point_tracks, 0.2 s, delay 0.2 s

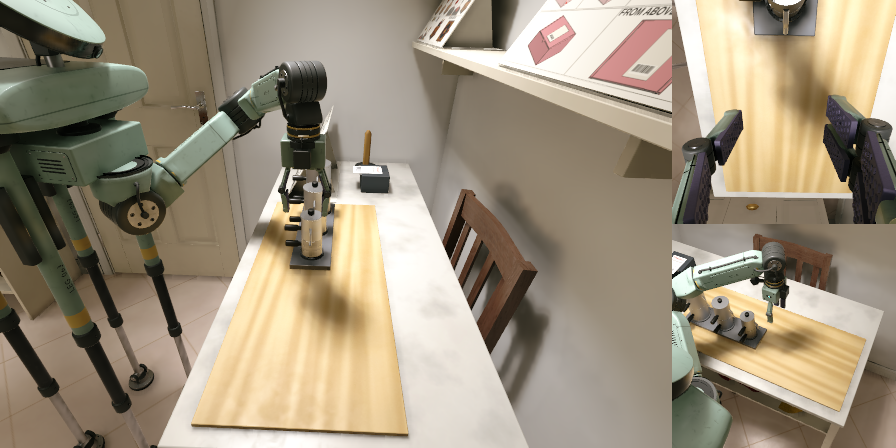R -66 -41 721, -3 86 52, 100 3 0, 70. Base. Camera 584, 3 -86 -52
0: (303.1, 149.8, 0.659)
1: (283.5, 203.3, 0.721)
2: (325.3, 204.6, 0.721)
base: (0.000, 0.000, 0.000)

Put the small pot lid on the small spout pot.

done
